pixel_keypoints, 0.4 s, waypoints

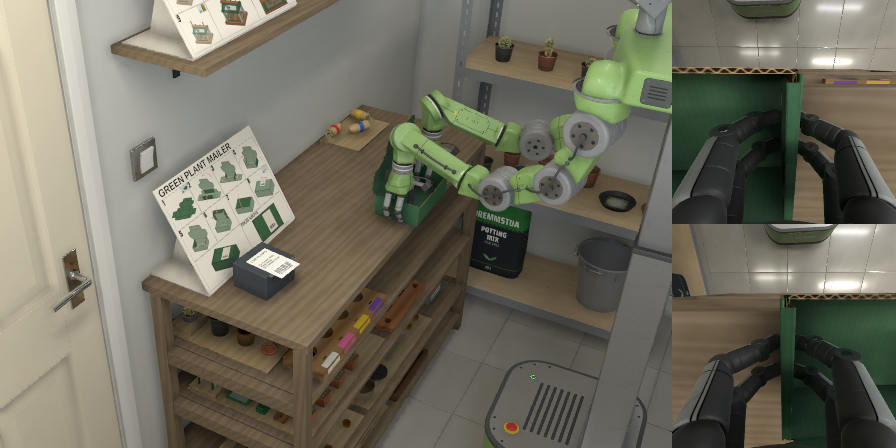R 280 -135 2549, -4 83 56, -46 48 -75, 3, tips 19 -8 142, 18 11 142, -18 10 142, -18 -9 143. L 178 -26 2403, -5 84 54, -49 45 -75, 8, tips 19 13 146, 18 -11 144, -18 -9 145, -18 13 145. Base. Camera 1306, 2 -84 -55

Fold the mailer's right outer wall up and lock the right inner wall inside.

R593383500589433499588436502t500513495i500484494m500484494r500523489 L564432501559487502562483499t500497499i500500500m500502500r500494498 B500500500
